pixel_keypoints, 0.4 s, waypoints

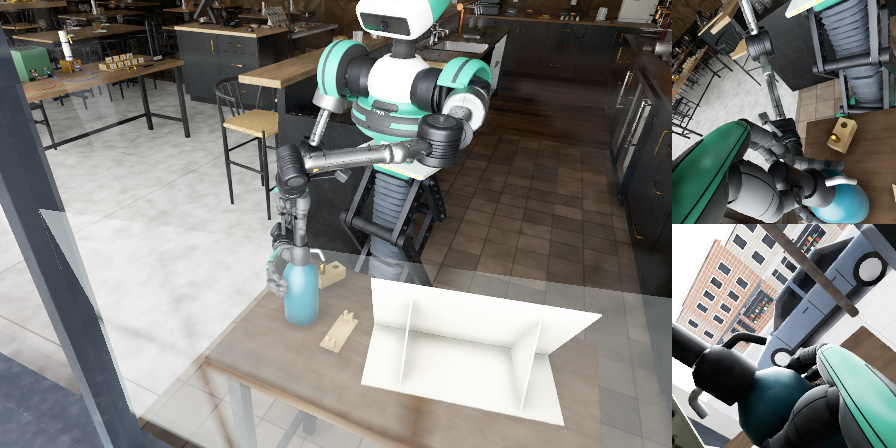R -95 130 1089, 68 39 -62, -73 34 -59, 88, tips 14 -11 123, 21 92 125, 4 92 126, -13 91 122, -28 91 109. L -84 3 1012, -2 85 52, 10 52 -85, 23, tips 20 -27 125, 24 -65 126, 6 -65 125, -10 -43 56, -22 -41 51. Base. Camera 802, 2 -86 -52

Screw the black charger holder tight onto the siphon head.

R433544500479561503443590498t501492496i500513499m500515500r500513500l499512495 L462417489463498484463480495t498507500i500492500m500491500r500502504l500501503 B500500500
